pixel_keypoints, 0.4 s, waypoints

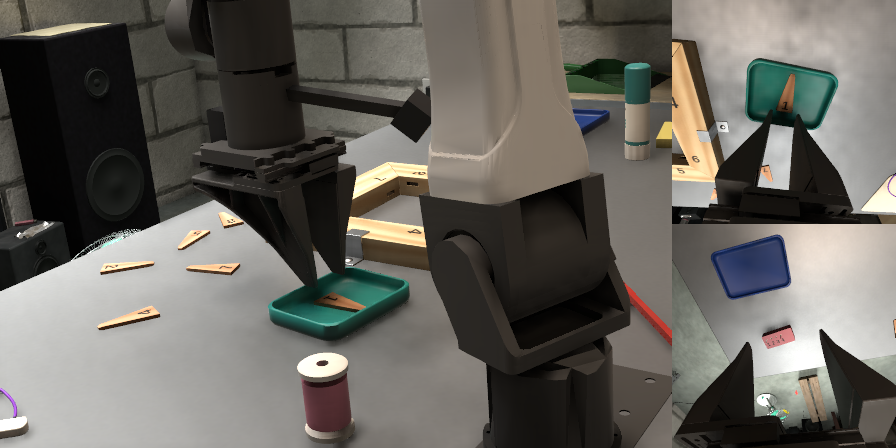R 187 -230 1088, 12 95 29, -61 30 -73, 75. L -9 30 681, 10 94 32, -69 30 -66, 26. Camera 1079, -10 -94 -32

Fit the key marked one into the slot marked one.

R650096500 L470354507467608506510577506
